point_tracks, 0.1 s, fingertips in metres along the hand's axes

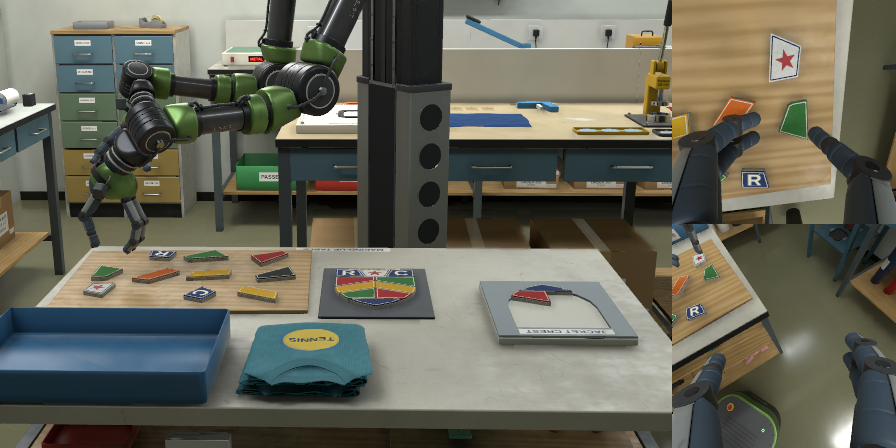R -488 -139 2099, -30 89 -35, -87 -11 48, 126, tips 0 -75 146, 12 74 147, -12 74 147. L -421 34 1735, -7 97 24, -98 -11 17, 52, tips 0 36 145, 12 -34 147, -12 -34 146. Base. Camera 1435, 0 -96 -27
0: (141.1, 117.4, 2.141)
1: (146.2, 164.5, 2.064)
2: (97.7, 159.7, 2.134)
3 thumb: (0.000, -0.075, 0.146)
4 index: (0.012, 0.074, 0.147)
5 middle: (-0.012, 0.074, 0.147)
10: (112.4, 178.7, 1.706)
11: (94.0, 238.9, 1.741)
12: (130.0, 243.2, 1.728)
13 thumb: (0.000, 0.036, 0.145)
14 index: (0.012, -0.034, 0.147)
15 middle: (-0.012, -0.034, 0.146)
base: (0.000, 0.000, 0.000)

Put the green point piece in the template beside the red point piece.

0: (141.2, 117.4, 2.141)
1: (146.3, 164.4, 2.064)
2: (97.8, 159.6, 2.134)
10: (100.2, 190.0, 1.722)
11: (87.1, 249.6, 1.763)
12: (121.5, 252.6, 1.746)
15 middle: (-0.012, -0.033, 0.146)
